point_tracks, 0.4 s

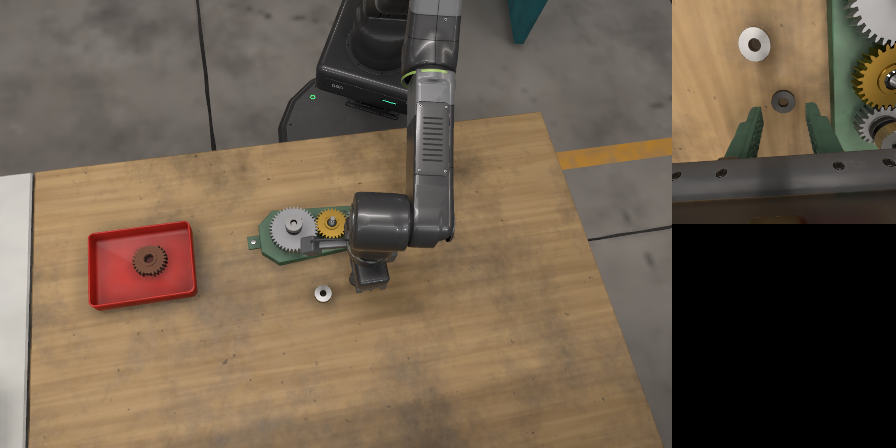R 40 80 927, -7 37 93, -17 -92 36, 42. Base. Camera 929, 7 -38 -92
0: (366.7, 246.8, 0.816)
1: (361.8, 287.9, 0.916)
2: (354.9, 253.1, 0.938)
base: (0.000, 0.000, 0.000)

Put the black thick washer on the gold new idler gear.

0: (365.8, 249.1, 0.828)
1: (361.0, 289.7, 0.927)
2: (354.2, 255.2, 0.950)
